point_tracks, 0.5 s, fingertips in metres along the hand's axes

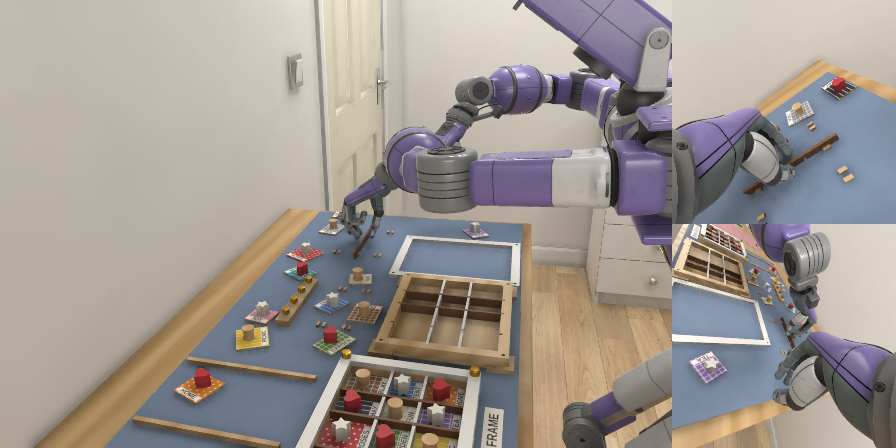R 252 -101 1386, 4 93 37, -84 24 -50, 13, tips 15 33 124, 24 61 125, 6 60 126, -10 40 66. L 63 17 1303, 4 93 37, 96 7 -29, 14, tips 15 -32 125, 23 -61 125, 6 -61 125, -10 -40 66. Base. Camera 531, -5 -93 -37
0: (443.2, 130.2, 1.342)
1: (447.1, 179.0, 1.394)
2: (436.8, 181.8, 1.378)
3 thumb: (0.015, 0.033, 0.124)
4 index: (0.024, 0.061, 0.125)
5 middle: (0.006, 0.060, 0.126)
6 ring: (-0.010, 0.040, 0.066)
10: (361.9, 179.1, 1.258)
11: (370.9, 231.3, 1.298)
12: (355.9, 230.2, 1.308)
13 thumb: (0.015, -0.032, 0.125)
14 index: (0.023, -0.061, 0.125)
15 middle: (0.006, -0.061, 0.125)
16 ring: (-0.010, -0.040, 0.066)
base: (0.000, 0.000, 0.000)

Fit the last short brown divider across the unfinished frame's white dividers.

0: (443.2, 130.2, 1.342)
1: (447.1, 179.0, 1.394)
2: (436.8, 181.7, 1.378)
3 thumb: (0.015, 0.033, 0.125)
10: (362.0, 183.6, 1.262)
11: (371.0, 235.6, 1.302)
12: (356.0, 234.5, 1.311)
16 ring: (-0.010, -0.041, 0.066)
